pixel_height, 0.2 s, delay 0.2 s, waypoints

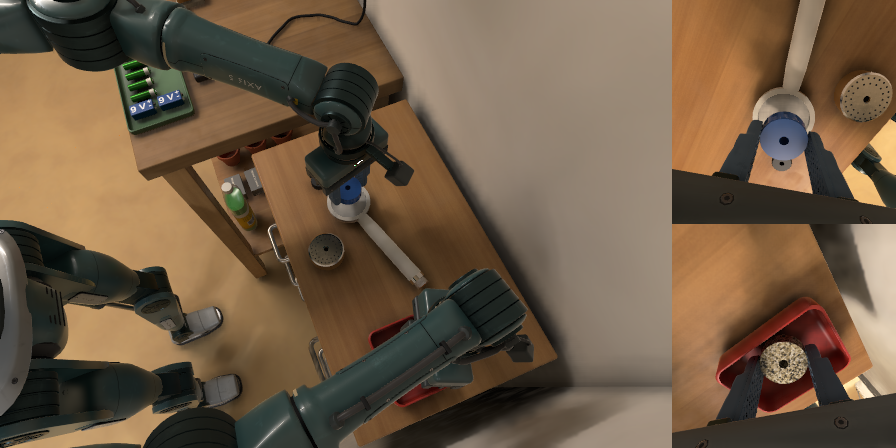R 84 607 41, -22 96 -16, 1 -16 -99, 42. L -7 568 296, -1 100 0, -78 -1 -62, 43. Base. Camera 636, -4 92 38, 100 5 0

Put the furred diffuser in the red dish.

R413355028500500500495 L347189059500501500493 B500500500
